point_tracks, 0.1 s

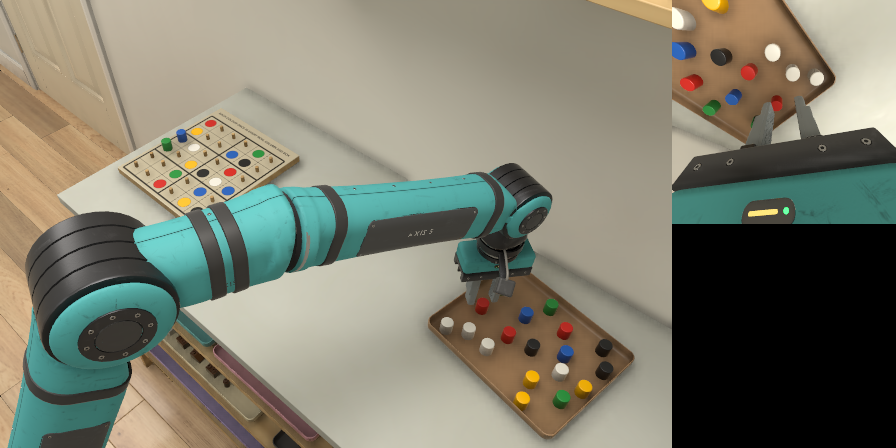R 247 119 993, -1 68 73, -99 9 -10, 30. Camera 886, 0 -69 -73
0: (496.2, 247.5, 0.905)
1: (495.7, 292.3, 0.996)
2: (467.1, 295.4, 0.991)

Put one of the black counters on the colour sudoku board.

0: (538.3, 272.2, 0.883)
1: (534.4, 315.6, 0.973)
2: (505.4, 319.3, 0.968)
